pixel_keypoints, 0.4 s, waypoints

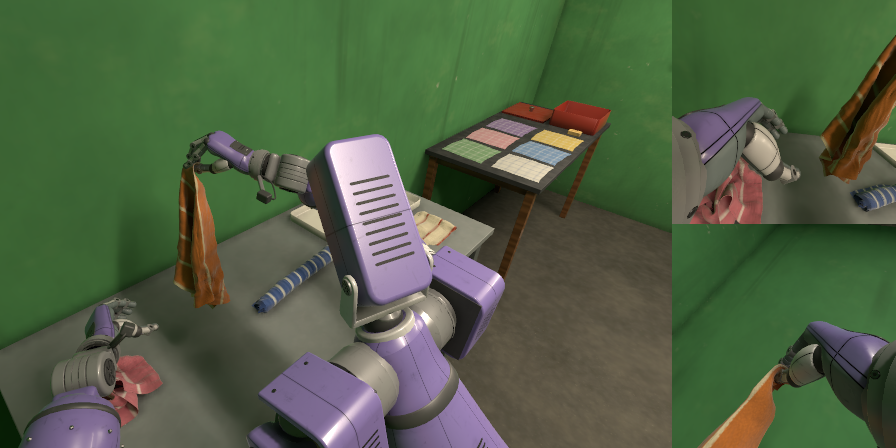R -306 -125 845, -87 27 42, -44 -80 -40, 0, tips 15 39 125, 21 50 126, 4 49 125, -12 47 122. L -405 193 824, 29 11 95, 81 49 -30, 57, tips 15 -11 125, 21 -83 126, 4 -83 125, -12 -84 121. Base. Camera 1702, 5 -83 -56

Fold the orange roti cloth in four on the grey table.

R399381500359417501353405501t504536482i497479490m501491495r500500500 L258688538325680522300654532t500501500i500500500m500500500r500499500 B499500500
